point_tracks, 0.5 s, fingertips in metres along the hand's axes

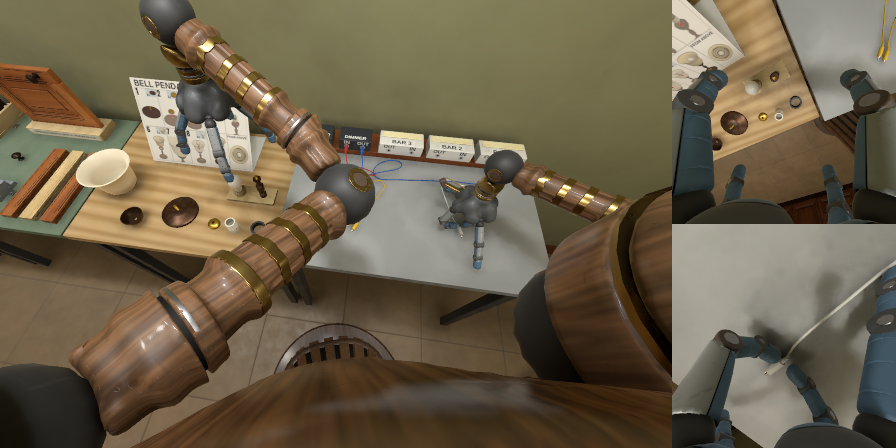R 406 7 894, 1 51 86, 99 -10 5, 19, tips 0 -19 163, 146 0 158, 0 19 163, -146 0 157. L -277 -210 696, 0 48 88, 98 -16 8, 195, tips 0 110 179, 110 0 179, 0 -110 179, -110 0 179. Base. Camera 800, 0 -47 -88
0: (473.1, 204.5, 0.790)
1: (451.7, 225.7, 0.893)
2: (463.1, 224.6, 0.895)
3 thumb: (0.000, -0.019, 0.163)
4 index: (0.146, 0.000, 0.158)
5 middle: (0.000, 0.019, 0.163)
6 ring: (-0.146, 0.000, 0.157)
10: (208.6, 101.2, 0.590)
11: (269.6, 136.4, 0.705)
12: (184.9, 147.4, 0.687)
13 thumb: (0.000, 0.110, 0.179)
14 index: (0.110, 0.000, 0.179)
15 middle: (0.000, -0.110, 0.179)
16 ring: (-0.110, 0.000, 0.179)
base: (0.000, 0.000, 0.000)

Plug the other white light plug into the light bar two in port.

0: (471.8, 206.2, 0.798)
1: (450.8, 226.9, 0.901)
2: (462.0, 225.8, 0.902)
4 index: (0.146, 0.000, 0.157)
6 ring: (-0.147, 0.000, 0.157)
10: (208.6, 101.5, 0.590)
11: (269.6, 136.6, 0.705)
12: (184.9, 147.6, 0.687)
